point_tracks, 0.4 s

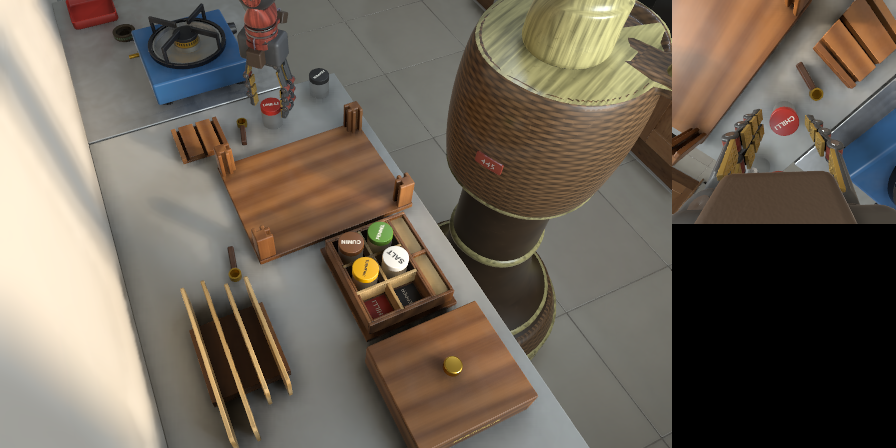R -147 -276 1238, 0 58 82, -93 -29 20, 68. Base. Camera 917, 0 -58 -82
0: (263.9, 55.9, 1.140)
1: (287.5, 104.9, 1.229)
2: (251.6, 95.2, 1.247)
base: (0.000, 0.000, 0.000)

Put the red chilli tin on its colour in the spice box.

0: (264.1, 58.3, 1.145)
1: (281.3, 105.3, 1.237)
2: (257.7, 98.8, 1.249)
